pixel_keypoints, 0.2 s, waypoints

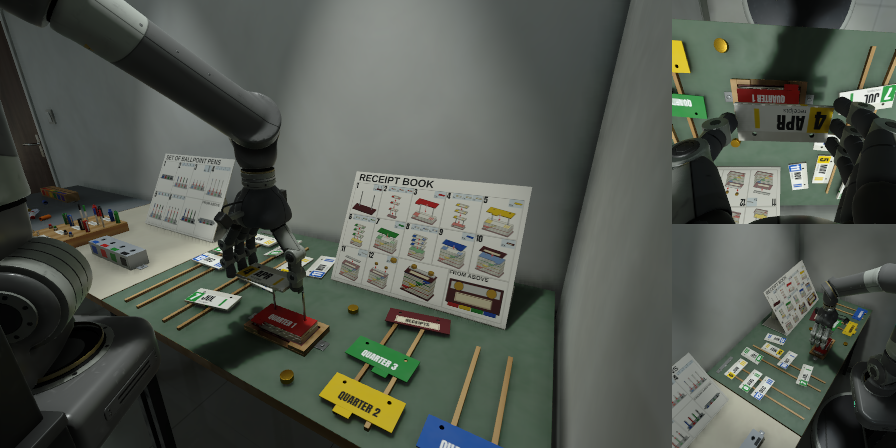R -136 93 656, 1 93 36, -84 -19 50, 121, tips 0 -73 176, 30 71 179, 0 71 178, -30 71 179. Base. Camera 449, -3 -94 -35

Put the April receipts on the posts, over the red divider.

R437489489468588494419564485t500508501i500497500m500495501r500496501 B500500500
